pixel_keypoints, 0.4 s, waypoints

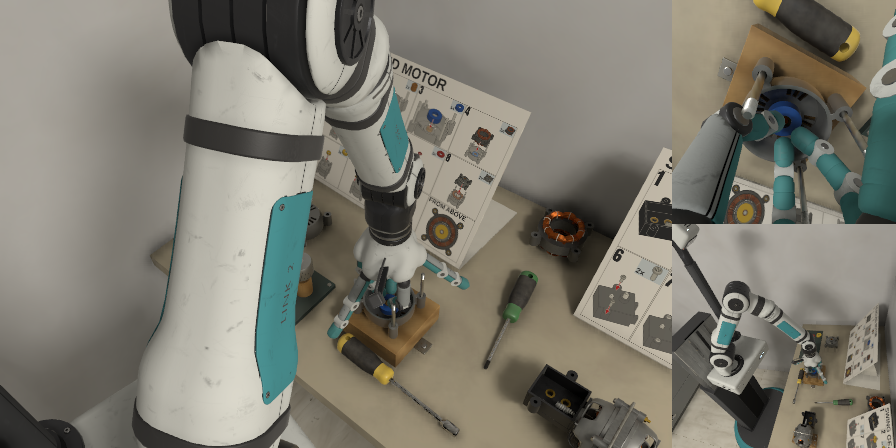R 85 113 900, 6 69 72, -37 -66 66, 12, tips 0 -13 146, 108 -35 133, 8 12 146, -8 12 146, -112 -36 130. Base. Camera 817, -6 -69 -73

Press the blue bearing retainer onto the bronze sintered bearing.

R553538511555620512548601508t500499502i504499496m500499501r500500501l498500498 B500500500
